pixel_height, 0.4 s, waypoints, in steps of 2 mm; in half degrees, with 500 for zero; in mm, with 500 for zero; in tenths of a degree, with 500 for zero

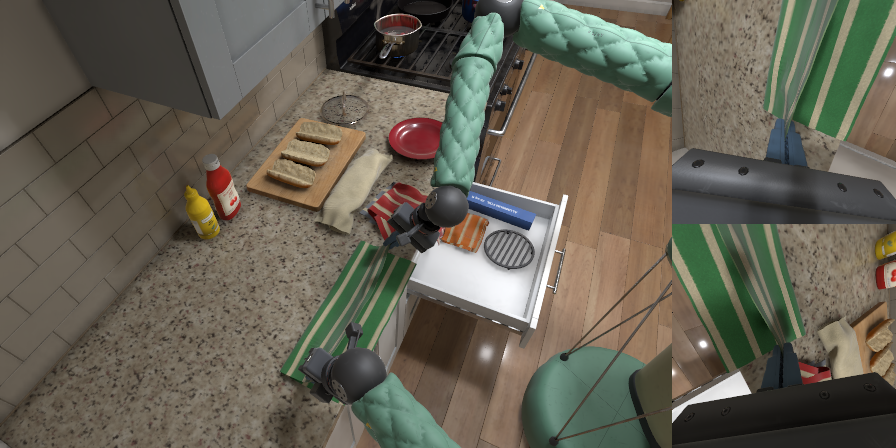R 63 860 652, -54 82 20, -69 -57 44, 2. L -117 863 327, -46 83 32, 72 56 -40, 2. Base. Camera 1366, -6 76 64, 100 8 0

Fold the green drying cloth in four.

R401251244508502515498 L327386243508500516499 B500500500
